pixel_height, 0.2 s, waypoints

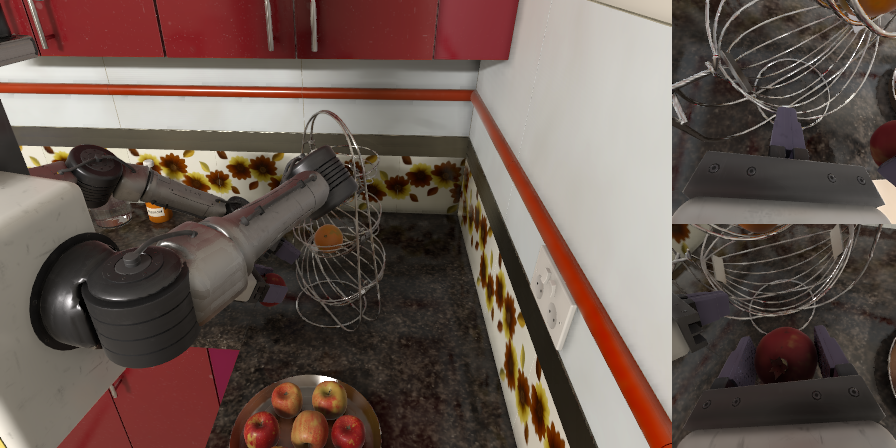R -149 660 811, 74 52 42, 50 -1 -87, 69. L -116 681 949, 79 59 -16, -20 0 -98, 0. Base. Camera 796, -1 53 85, 100 1 0

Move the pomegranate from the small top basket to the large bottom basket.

R272285130500499501498 L292254116500501501501 B500500500
